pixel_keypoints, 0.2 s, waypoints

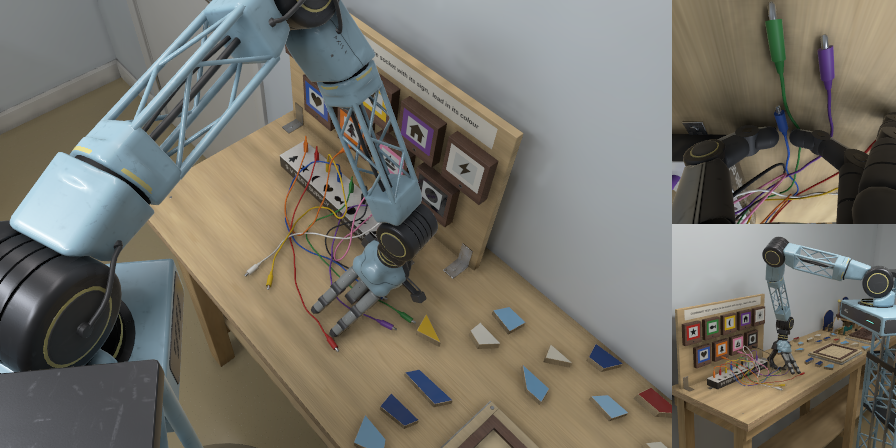R 72 138 1335, -19 46 87, -76 50 -43, 12, tips 0 -19 158, 30 125 157, 0 17 160, -30 125 157. Base. Camera 1156, 0 -60 -80

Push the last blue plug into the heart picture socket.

R552563498542590499530607496t500500500i500500500m500500500r500500500 B500500500
